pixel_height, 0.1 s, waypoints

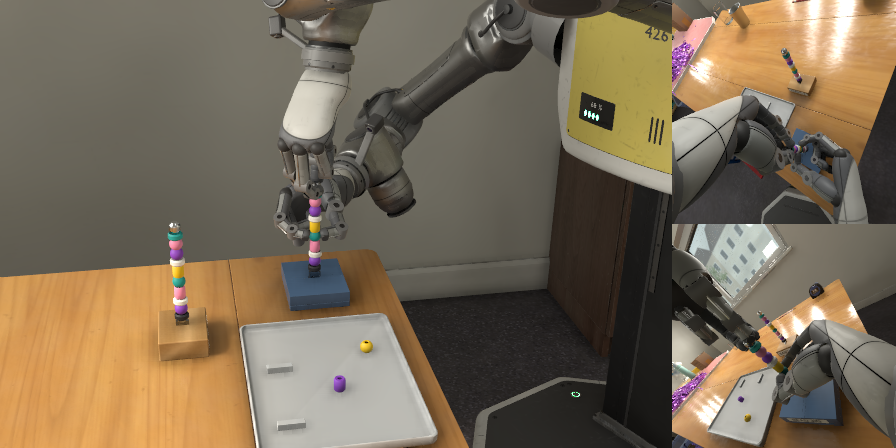R -30 533 1112, 12 28 -95, -99 0 -13, 4, tips 17 36 122, 19 63 123, 7 49 67, -11 46 60. L -30 451 1114, 13 94 31, 38 -34 86, 3, tips 17 -40 133, 25 -57 134, 6 -62 134, -11 -45 61. Base. Camera 617, 0 42 91, 100 0 0

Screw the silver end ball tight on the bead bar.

R313237084500500501497t497508497i501494498m500499501r500499501 L313181164501522500497t499488496i499505498m500504498r500500500 B500500500
